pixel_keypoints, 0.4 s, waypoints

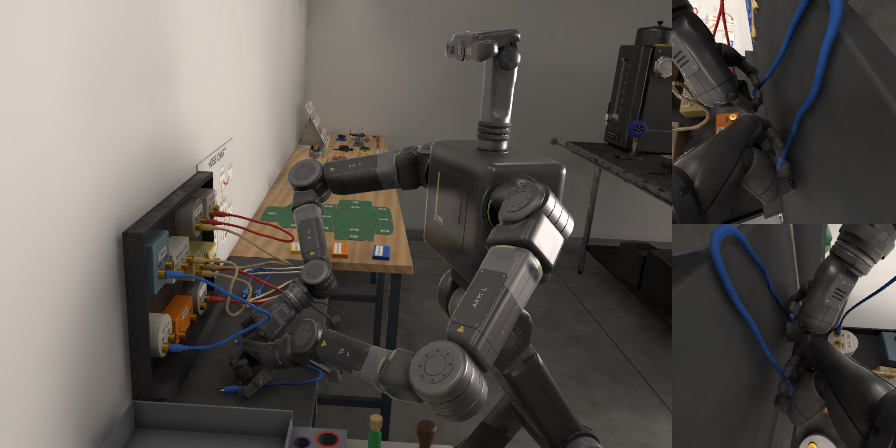R -199 276 1347, -71 57 40, -30 27 -92, 0, tips 17 36 106, 19 56 108, 7 45 62, -10 43 56, -22 41 51. L -204 337 1227, -71 70 -5, 35 29 -89, 9, tips 17 -30 106, 18 -64 107, 7 -43 74, -10 -40 66, -21 -39 60. Base. Camera 1513, 4 -95 -29

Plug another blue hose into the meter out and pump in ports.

R447643500412680500408686500t501508496i502492496m500500500r500500500l500500501 L441687501400754504399745498t501495501i501506501m500500500r500500500l500500499 B500500500
